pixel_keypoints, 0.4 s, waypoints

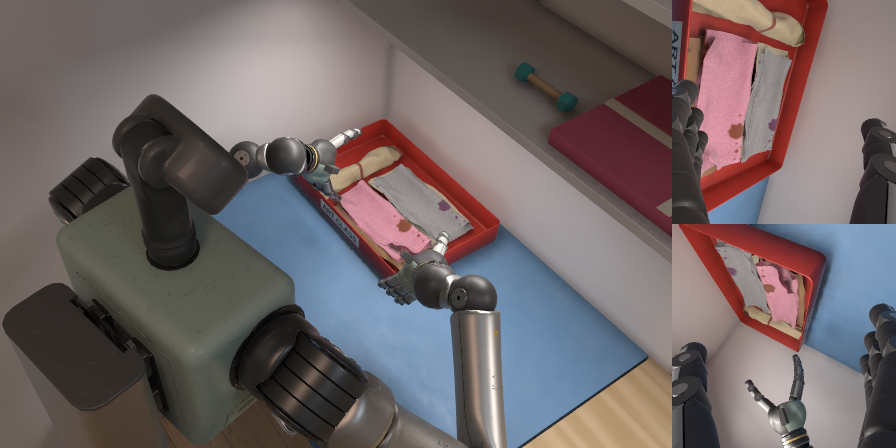R 158 80 1502, -3 -10 99, -69 72 5, 126, tips 0 -76 145, 23 74 147, 0 74 147, -23 74 147. L 13 -135 1708, 48 -1 88, 41 -88 -24, 126, tips 0 76 145, 23 -74 146, 0 -74 147, -23 -74 146. Base. Camera 1349, 1 -69 -73

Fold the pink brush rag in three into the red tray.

R599612463614545463563630467t500501500i500500500m500500500r500499500 L474416476513367473492455479t500500500i500500500m500500500r500501500 B500500500
